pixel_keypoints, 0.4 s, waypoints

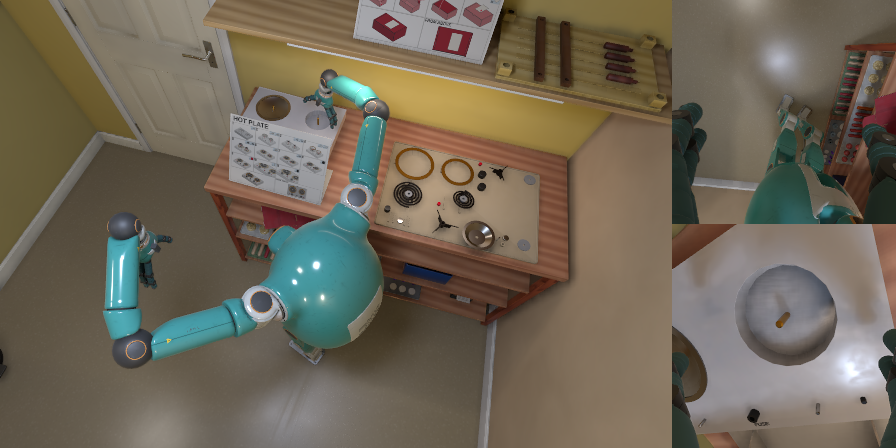R -74 -497 1747, -21 31 93, 75 66 -5, 126, tips 0 -86 139, 12 84 140, -12 85 140. L -536 114 1180, -3 46 89, 18 -87 46, 126, tips 0 75 145, 12 -74 147, -12 -74 147. Base. Camera 2313, 3 -46 -89

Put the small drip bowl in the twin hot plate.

R523319492507329498529362486t500501500i500500501m500499500 L308530500333523500314588500
